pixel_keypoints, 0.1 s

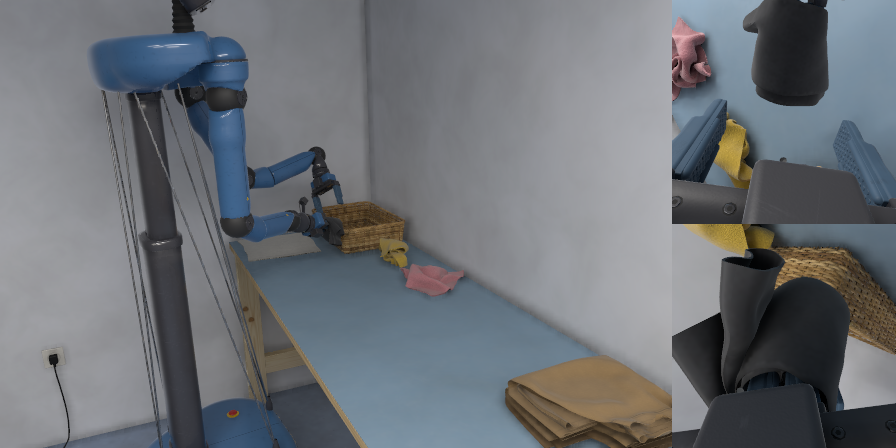R -20 12 2227, 63 10 77, -71 48 51, 8. L -23 -67 2280, 25 91 -33, -74 40 54, 94. Base. Camera 788, -5 -96 -28

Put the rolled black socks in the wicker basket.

R473498500495502501492505499 L486432500482482500504464500 B500500500
